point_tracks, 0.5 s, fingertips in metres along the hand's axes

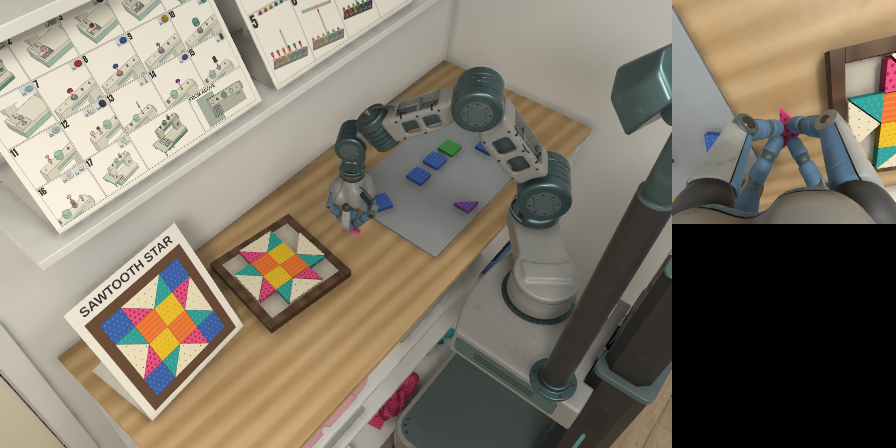R 39 -10 1535, 1 65 76, -96 -20 19, 15, tips 0 -14 157, 20 0 157, 0 20 157, -14 0 157. Base. Camera 1229, -1 -65 -76
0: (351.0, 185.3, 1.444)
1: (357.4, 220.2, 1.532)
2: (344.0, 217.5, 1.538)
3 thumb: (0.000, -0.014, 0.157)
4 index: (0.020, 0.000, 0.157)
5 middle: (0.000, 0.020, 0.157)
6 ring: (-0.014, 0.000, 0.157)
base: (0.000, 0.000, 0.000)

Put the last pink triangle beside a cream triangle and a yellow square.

0: (294.2, 196.2, 1.425)
1: (299.7, 231.7, 1.512)
2: (294.3, 227.2, 1.522)
3 thumb: (0.000, -0.012, 0.156)
4 index: (0.017, 0.000, 0.156)
5 middle: (0.000, 0.017, 0.156)
6 ring: (-0.011, 0.000, 0.155)
